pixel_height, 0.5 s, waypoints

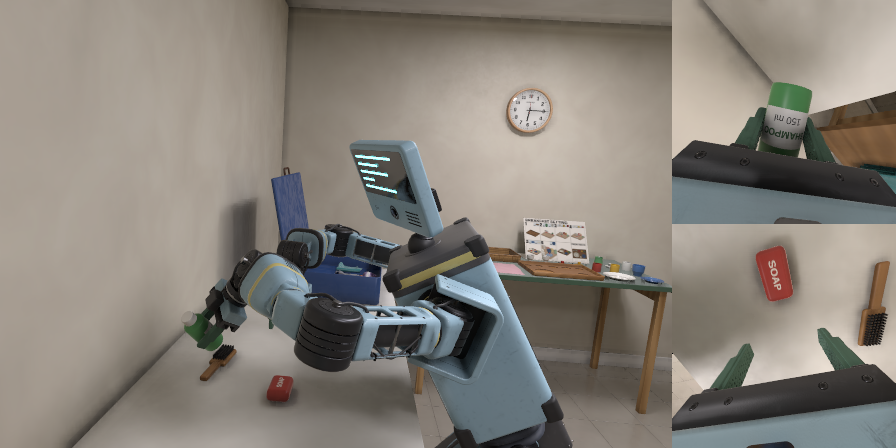R -100 500 1279, 0 100 0, -100 0 8, 90. L -277 432 1024, -61 78 11, 38 42 -82, 49. Base. Camera 662, 1 16 99, 100 -6 0

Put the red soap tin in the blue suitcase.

R275357107500500500500 L216340244542463460495 B500500500
